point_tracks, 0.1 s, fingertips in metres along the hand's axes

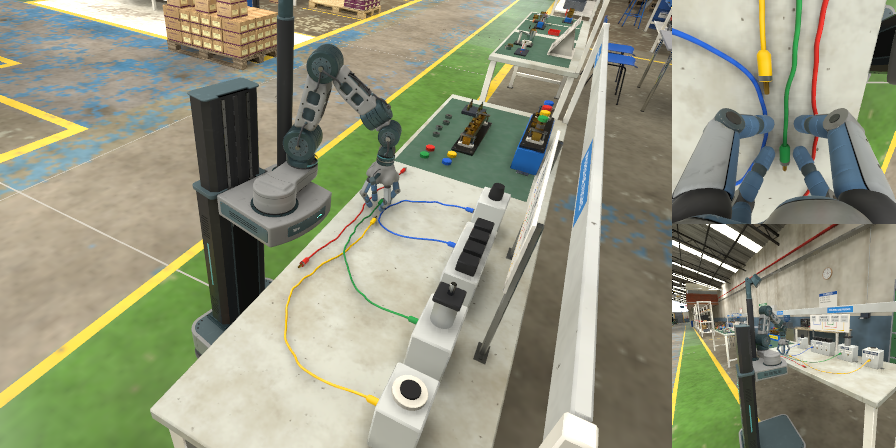R 149 -77 1520, -8 80 60, -30 -59 75, 42, tips 0 -30 157, 31 0 158, 0 30 158, -31 0 157. Base. Camera 866, 8 -80 -60
0: (382.4, 171.4, 1.449)
1: (380.7, 206.0, 1.497)
2: (374.2, 196.3, 1.544)
3 thumb: (0.000, -0.030, 0.157)
4 index: (0.031, 0.000, 0.158)
5 middle: (0.000, 0.030, 0.158)
6 ring: (-0.031, 0.000, 0.157)
base: (0.000, 0.000, 0.000)

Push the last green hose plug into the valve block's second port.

0: (381.4, 174.9, 1.457)
1: (379.5, 208.4, 1.509)
2: (373.9, 200.2, 1.548)
3 thumb: (0.000, -0.026, 0.157)
4 index: (0.026, 0.000, 0.158)
5 middle: (0.000, 0.025, 0.158)
6 ring: (-0.026, 0.000, 0.157)
